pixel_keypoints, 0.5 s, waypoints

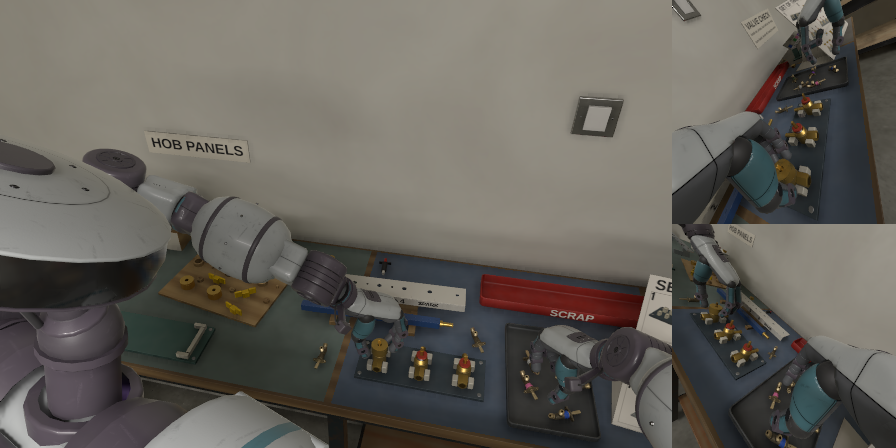R 397 295 1028, -5 75 66, -19 -66 73, 28, tips 21 24 153, 22 91 155, 9 54 93. L 90 260 1156, 3 81 59, -91 27 -32, 38, tips 21 -29 153, 34 -87 155, 9 -88 154. Base. Camera 954, -3 -81 -59

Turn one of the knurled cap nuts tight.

R729673500714749498701712502t500501500i500499500m500500500 L544620499543694490543666510t500500500i500501500m500500500 B500500500
